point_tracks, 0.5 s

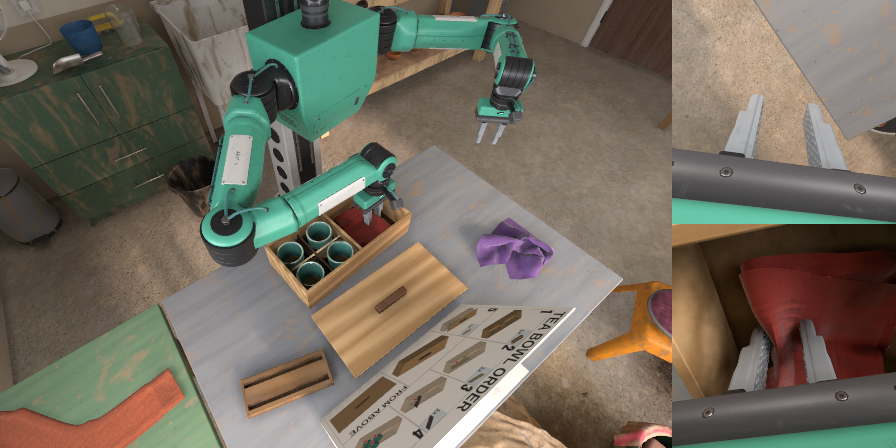R 103 -21 968, 3 60 80, -76 54 -37, 27. L 453 -256 1027, 2 60 80, -99 -11 11, 35. Base. Camera 800, -3 -60 -80
0: (373.9, 186.5, 0.873)
1: (377.3, 211.3, 0.977)
2: (365.4, 220.1, 0.959)
10: (500.3, 102.5, 0.931)
11: (476.2, 136.9, 1.030)
12: (495.2, 138.4, 1.024)
base: (0.000, 0.000, 0.000)

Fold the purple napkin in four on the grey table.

0: (375.2, 164.1, 0.809)
1: (380.7, 191.7, 0.917)
2: (363.8, 203.7, 0.893)
10: (500.3, 102.6, 0.931)
11: (476.3, 137.0, 1.030)
12: (495.2, 138.5, 1.024)
